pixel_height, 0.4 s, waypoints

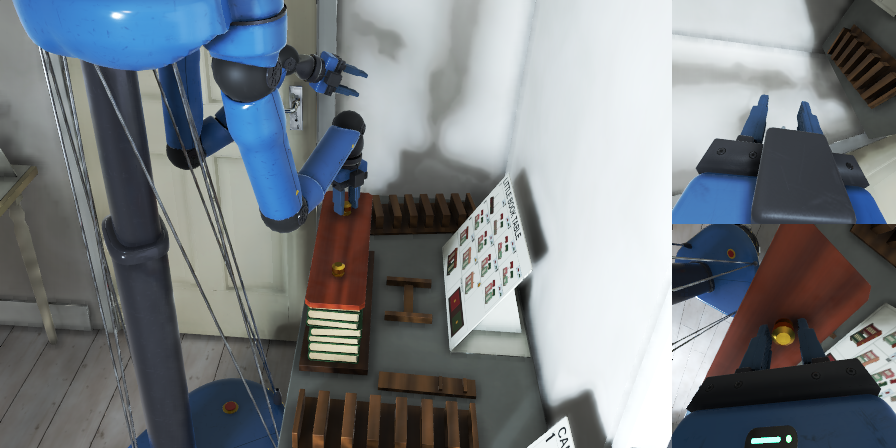R 42 975 1503, 0 100 0, 76 0 66, 38. L 68 735 1720, 82 42 39, -39 91 -16, 43. Base. Camera 1209, 1 57 82, 100 -2 0

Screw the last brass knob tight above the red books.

R345205234500407500500 L356082475500500502500 B500500500
